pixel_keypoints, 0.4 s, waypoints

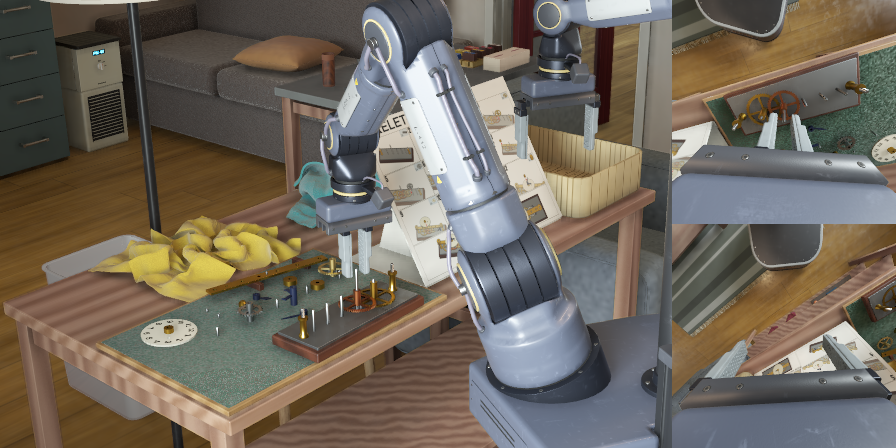R 362 -128 1846, 4 93 37, -96 14 -25, 110. L 31 68 1776, 3 92 38, -91 19 -38, 19. Base. Camera 1632, -4 -93 -37

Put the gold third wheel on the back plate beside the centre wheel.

R720277500753376500681390500 L504423514496533512518523515 B500500500
